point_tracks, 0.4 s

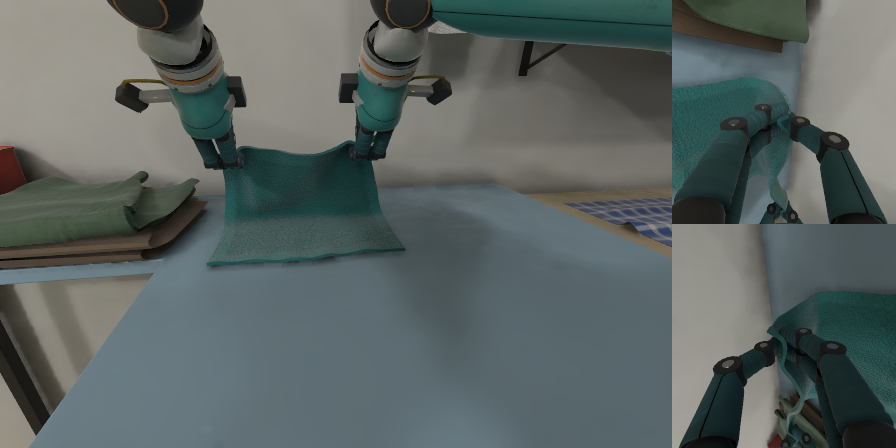R 39 -116 467, -9 33 94, 9 94 -32, 0, tips 0 -7 145, 12 3 147, -12 3 147. L -150 -100 440, -8 33 94, -9 -94 32, 0, tips 0 4 146, 12 -4 147, -12 -4 147. Base. Head -8 23. Camera 980, 0 -92 -39
0: (379.4, 85.6, 0.355)
1: (360.4, 139.6, 0.471)
2: (361.9, 151.1, 0.464)
3: (0.000, -0.007, 0.145)
4: (0.012, 0.003, 0.147)
5: (-0.012, 0.003, 0.147)
10: (201.3, 89.8, 0.327)
11: (228.6, 145.8, 0.443)
12: (228.4, 158.2, 0.436)
13: (0.000, 0.004, 0.146)
14: (0.012, -0.004, 0.147)
15: (-0.012, -0.004, 0.147)
base: (0.000, 0.000, 0.000)
head: (-0.148, 0.398)

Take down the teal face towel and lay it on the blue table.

0: (387.9, 92.2, 0.340)
1: (366.4, 148.6, 0.455)
2: (368.1, 160.4, 0.448)
3: (0.000, 0.020, 0.127)
4: (0.012, -0.021, 0.133)
5: (-0.012, -0.021, 0.133)
10: (200.1, 96.7, 0.312)
11: (229.1, 155.2, 0.428)
12: (228.9, 167.9, 0.421)
13: (0.000, -0.025, 0.126)
14: (0.012, 0.019, 0.133)
15: (-0.012, 0.019, 0.133)
